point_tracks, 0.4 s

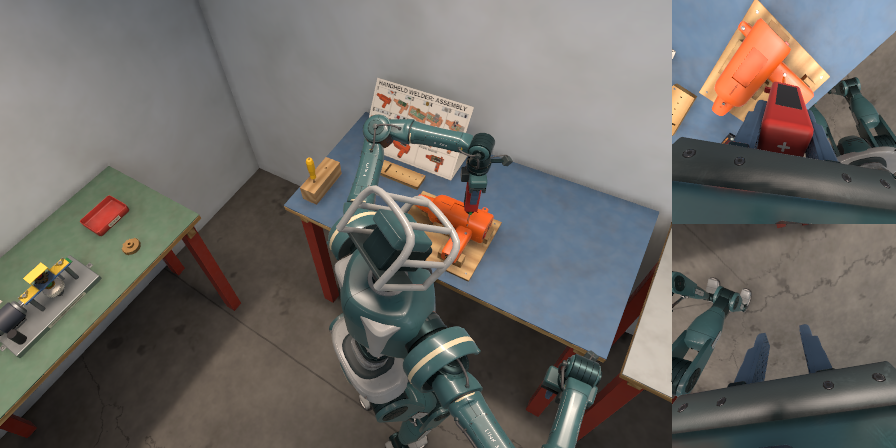R 578 454 1223, 12 59 80, 84 37 -40, 38. L 429 -92 1475, 12 59 80, -9 81 -58, 42. Base. Camera 1471, -12 -59 -80
0: (570.4, 383.0, 1.127)
1: (546.1, 392.0, 1.234)
2: (569.0, 403.5, 1.211)
10: (476.8, 167.5, 1.379)
11: (472.7, 201.4, 1.457)
12: (471.2, 186.1, 1.493)
base: (0.000, 0.000, 0.000)

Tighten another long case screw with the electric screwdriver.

0: (570.4, 383.0, 1.127)
1: (546.1, 392.0, 1.234)
2: (569.0, 403.5, 1.212)
10: (476.2, 168.4, 1.383)
11: (472.2, 201.0, 1.464)
12: (471.0, 188.3, 1.494)
